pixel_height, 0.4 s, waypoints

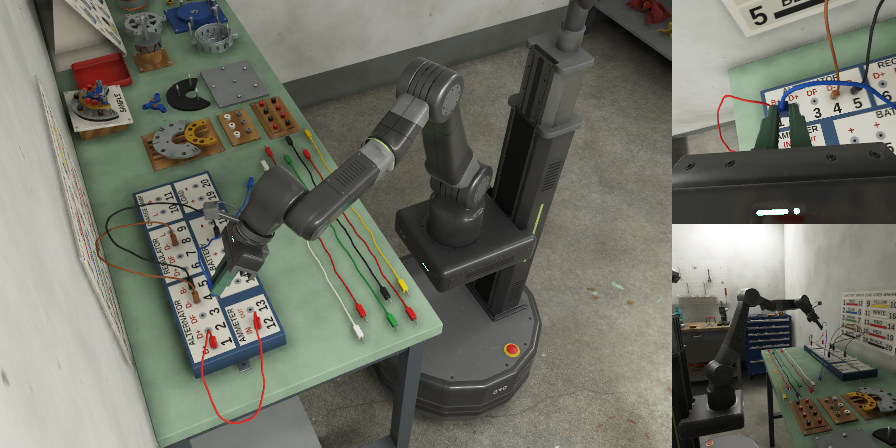R -230 968 734, -55 79 -26, -27 13 95, 11. Base. Camera 1146, -1 74 67, 100 1 0

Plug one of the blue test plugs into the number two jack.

R208309103507484522489 B500500500
